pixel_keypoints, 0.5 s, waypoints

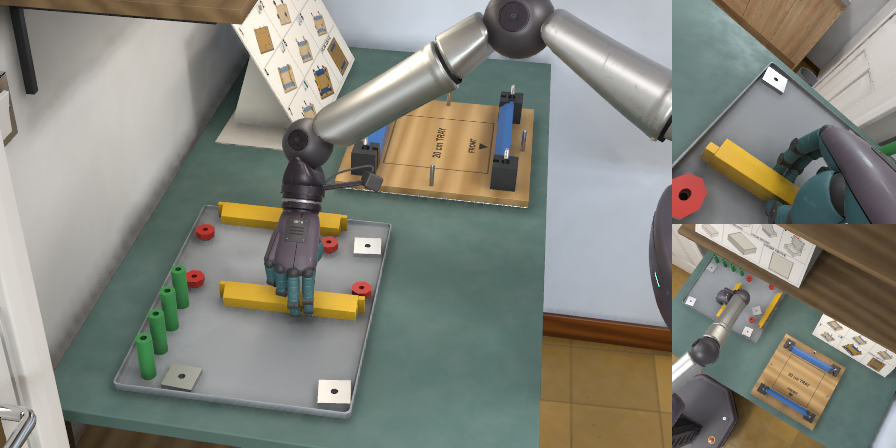R -46 116 1474, 0 83 56, -17 55 -81, 22, tips 15 28 124, 24 64 125, 6 65 125, -10 40 64, -21 39 58. Base. Camera 1755, 0 -82 -57

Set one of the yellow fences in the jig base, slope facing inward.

R466461475470555472466571480t503524491i498487496m499487494r500500495l500500496 B500500500
